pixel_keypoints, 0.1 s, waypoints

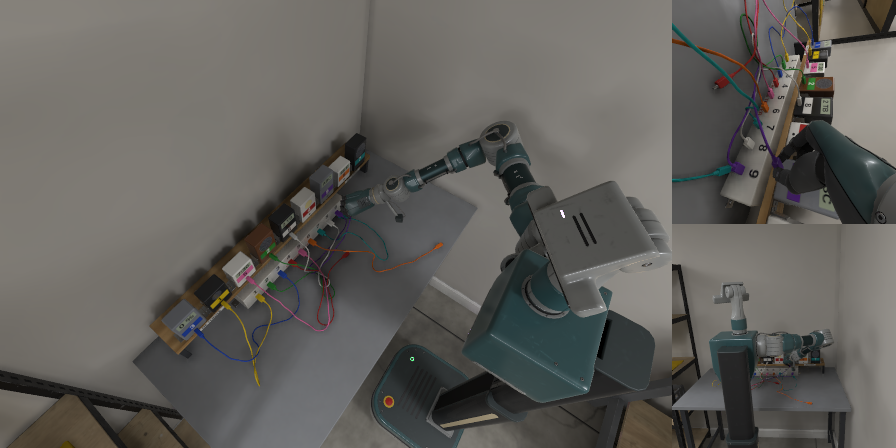R 34 -63 1225, -44 -8 89, -79 51 -34, 0, tips 15 36 125, 17 58 127, 7 45 63, -11 43 56, -22 42 51. Base. Camera 1119, 0 -55 -83

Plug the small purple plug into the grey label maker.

R520465504500467497499470499t502525490i504472487m500500500r501499501l501499501 B500499500
